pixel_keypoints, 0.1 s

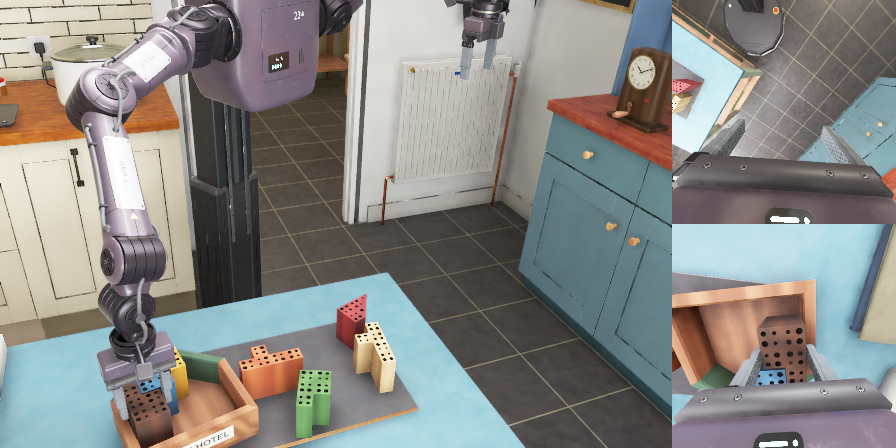R -323 302 1003, -3 86 50, -84 25 -47, 62. L 334 -369 1407, -3 87 50, 62 -38 69, 110. Camera 869, 3 -87 -50

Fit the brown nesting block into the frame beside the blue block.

R300684500336748502282780497 L647189500
